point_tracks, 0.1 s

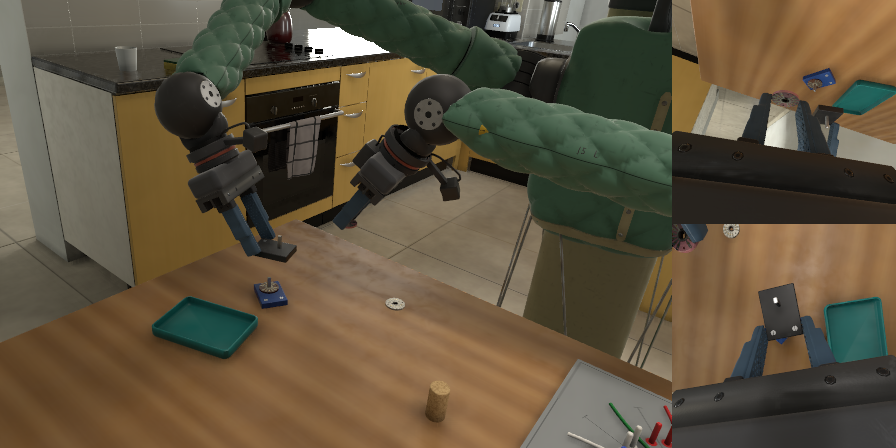R -112 22 759, 42 88 24, -32 39 -87, 40. L 18 -13 780, -54 63 56, -43 37 -83, 29. Camera 455, 6 -90 -43
0: (218.6, 163.5, 0.730)
1: (266.6, 230.3, 0.785)
2: (248.4, 247.3, 0.733)
10: (396.2, 157.8, 0.713)
11: (340.3, 220.0, 0.760)
12: (353.7, 208.5, 0.800)

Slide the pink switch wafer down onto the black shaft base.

0: (218.6, 163.6, 0.730)
1: (265.4, 231.6, 0.780)
2: (250.0, 245.9, 0.736)
10: (378.6, 144.9, 0.680)
11: (321.9, 210.5, 0.726)
12: (332.8, 200.9, 0.760)
